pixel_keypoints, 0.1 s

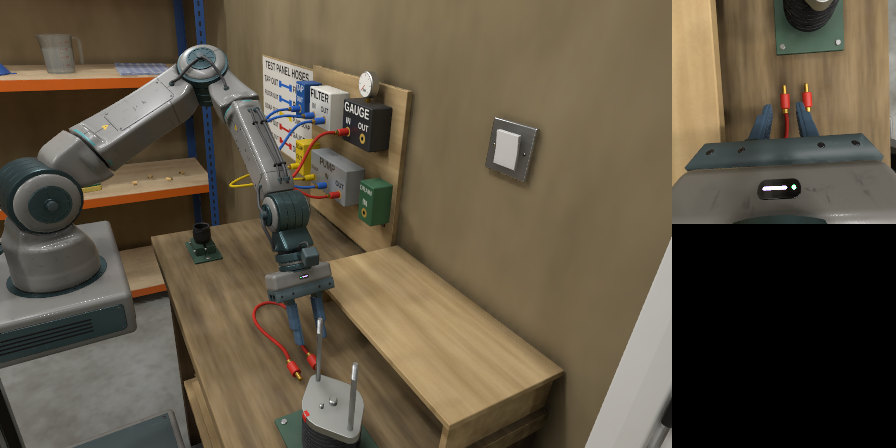R -46 197 802, 19 98 3, -87 18 -46, 33. Camera 582, 5 -90 -43

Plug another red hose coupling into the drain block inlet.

R463587510487678507461691508
